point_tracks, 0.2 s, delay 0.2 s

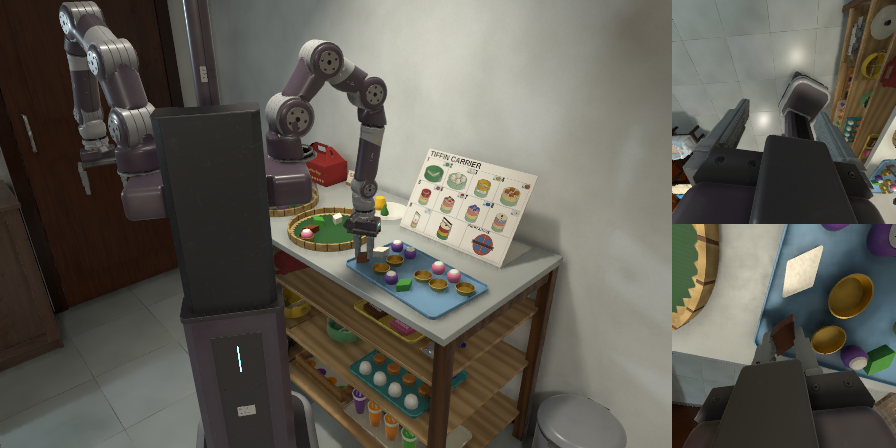R 88 91 1542, 2 91 42, 92 14 -35, 30. L -702 -115 1502, 3 90 43, 90 -21 38, 94. Base. Camera 790, -3 -90 -43
0: (363.0, 217.2, 1.491)
1: (355.5, 250.6, 1.551)
2: (370.4, 253.2, 1.533)
10: (96.4, 147.6, 1.451)
11: (125.6, 182.2, 1.524)
12: (85.4, 189.0, 1.480)
base: (0.000, 0.000, 0.000)

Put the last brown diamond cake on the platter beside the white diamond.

0: (362.9, 208.8, 1.479)
1: (355.4, 242.8, 1.538)
2: (370.3, 245.3, 1.521)
10: (96.2, 147.6, 1.451)
11: (125.3, 182.3, 1.524)
12: (85.2, 189.1, 1.480)
